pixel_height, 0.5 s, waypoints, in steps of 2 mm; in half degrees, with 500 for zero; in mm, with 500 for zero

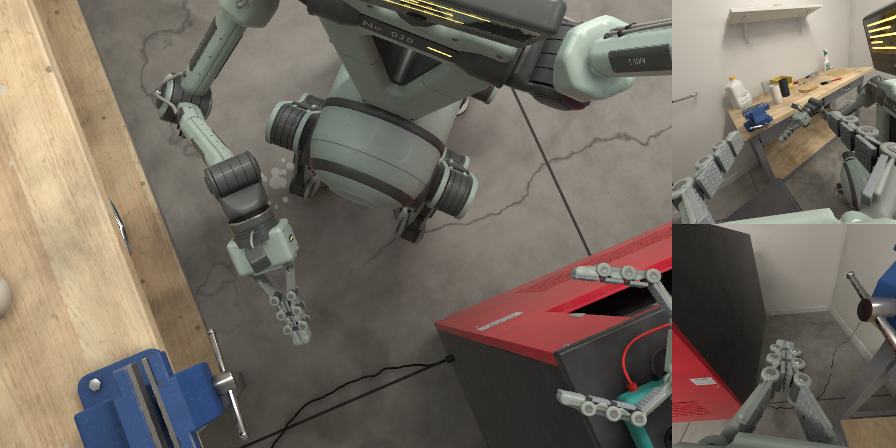R -54 938 -48, 35 35 -87, -92 27 -27, 0. L 238 676 -37, -98 14 16, 16 1 99, 116. Camera 1824, 0 99 11, 100 0 0

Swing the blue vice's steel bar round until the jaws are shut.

R321382446529531506501 L565333574500500500500
